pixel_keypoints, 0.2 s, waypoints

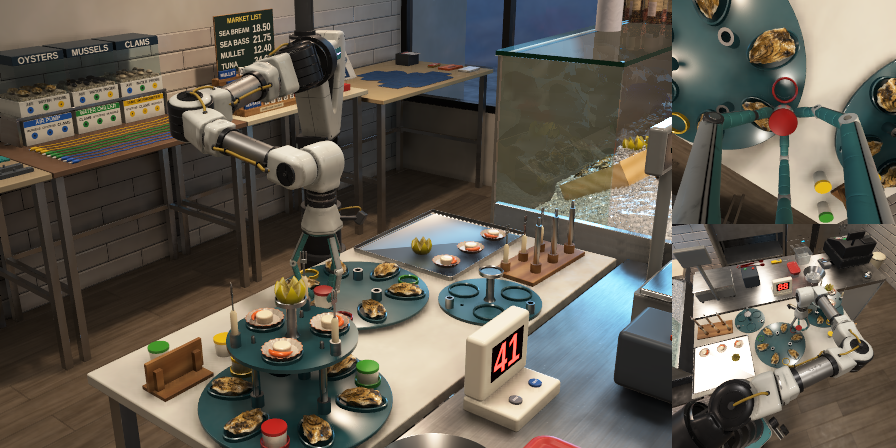R -26 147 1691, 2 93 36, -47 33 -82, 36, tips 0 -25 199, 20 12 199, -21 13 199. Base. Camera 820, -2 -93 -36

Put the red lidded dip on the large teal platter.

R502533502507605498499616505t500503499i494497498m507496498 B500500500
